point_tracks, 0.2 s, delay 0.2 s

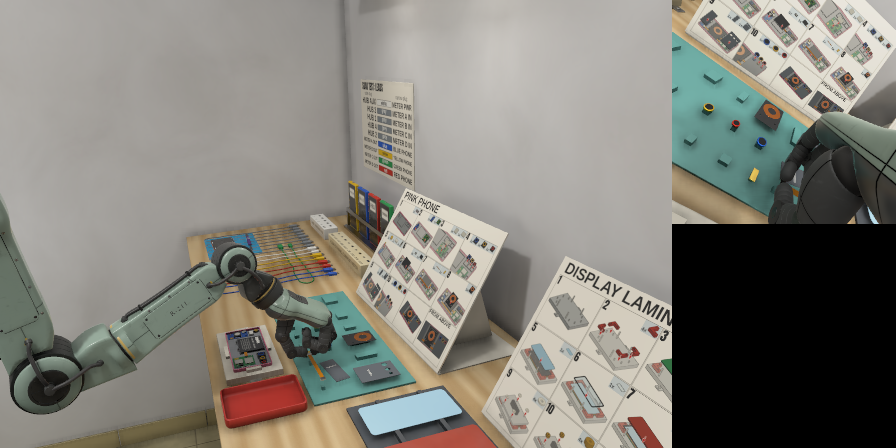R -52 267 1106, 8 95 30, 97 -14 19, 0, tips 22 44 129, 25 67 131, 8 53 78, -14 50 69. Camera 603, -5 -95 -29
0: (303.6, 301.5, 1.070)
1: (304.2, 356.9, 1.104)
2: (314.0, 355.1, 1.108)
3: (0.022, 0.044, 0.129)
4: (0.025, 0.067, 0.131)
5: (0.008, 0.053, 0.078)
6: (-0.014, 0.050, 0.069)

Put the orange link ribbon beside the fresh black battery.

0: (288.9, 290.6, 1.083)
1: (289.9, 345.8, 1.116)
2: (299.7, 344.0, 1.120)
3: (0.023, 0.048, 0.127)
4: (0.025, 0.064, 0.129)
6: (-0.014, 0.051, 0.069)
